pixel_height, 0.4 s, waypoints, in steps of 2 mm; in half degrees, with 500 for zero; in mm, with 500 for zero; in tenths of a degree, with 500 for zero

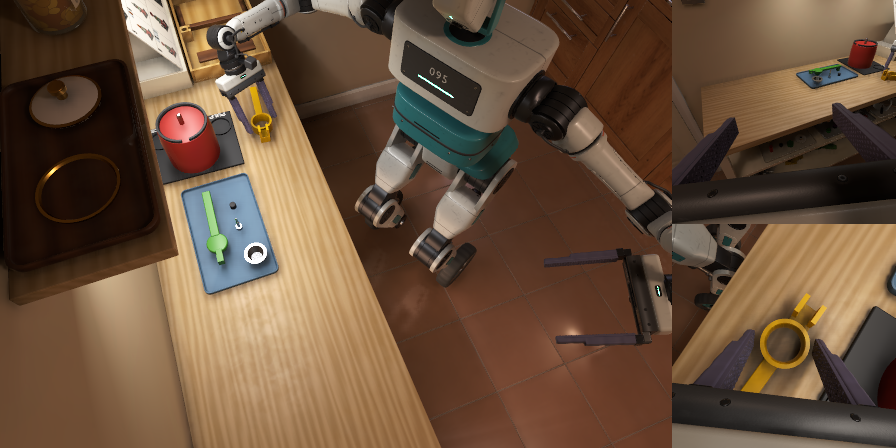R -226 1071 929, 29 91 -31, -73 0 -68, 79. L 395 802 279, -94 35 6, 2 -12 99, 128. Base. Camera 1875, 0 88 48, 100 0 0

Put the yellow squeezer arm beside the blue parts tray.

R260121401500500500472 B500500500
